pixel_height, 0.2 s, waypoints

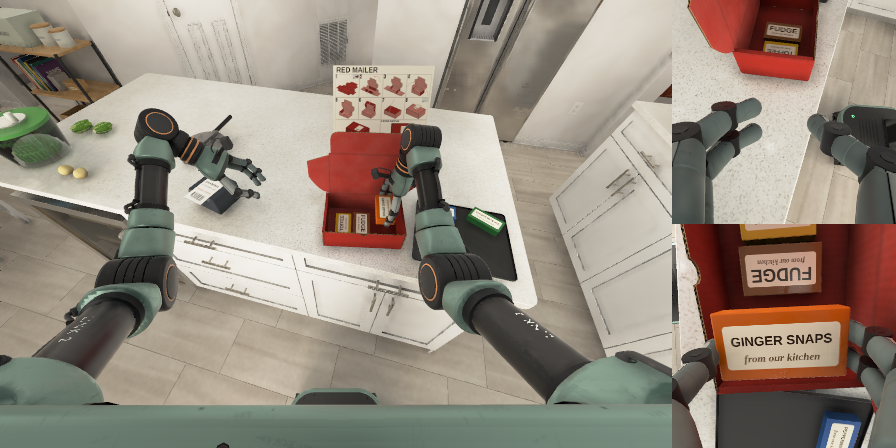R 153 559 498, -17 99 1, 7 0 100, 94, tips 0 -57 145, 12 54 147, -12 54 146. L -212 456 482, 71 71 4, 4 2 -100, 37, tips 0 28 145, 12 -26 147, -12 -26 146. Base. Head 0 52. Camera 668, 0 79 61, 100 0 0

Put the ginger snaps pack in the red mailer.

R385210091500500500485t500517501i500488500m500485500 L255185212500500500501t500500500i500500500m500500500 B500500500
